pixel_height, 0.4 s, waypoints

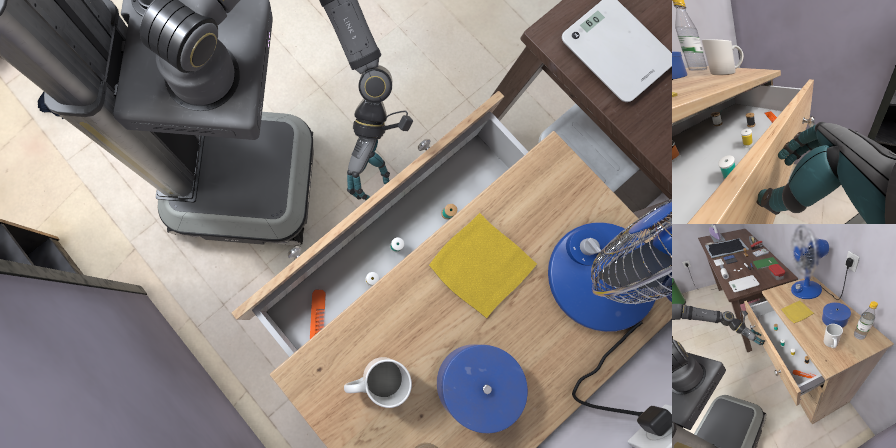R 90 1098 278, 44 72 -54, -77 0 -64, 42, tips 13 12 105, 16 66 105, 3 67 106. Camera 1201, 1 98 18, 100 -1 0

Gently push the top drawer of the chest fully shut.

R393209102500499500501t500499500i503503500m500500500
